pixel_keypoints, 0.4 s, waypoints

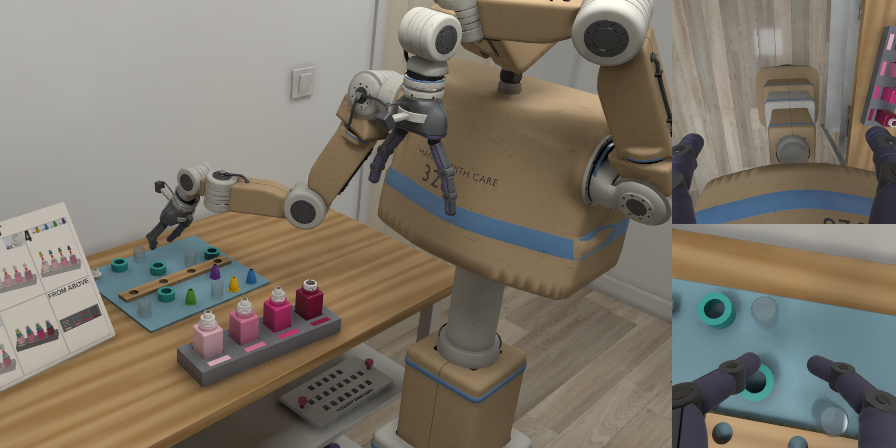R -421 41 1899, -47 61 64, 60 -31 74, 37, tips 0 -27 146, 0 26 146. L 114 -52 1187, -7 90 44, -71 -35 61, 126, tips 0 75 146, 0 -74 147. Base. Camera 973, 7 -90 -44

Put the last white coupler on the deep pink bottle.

R337475519312522523334511522t500501500 L583336501 B500500500
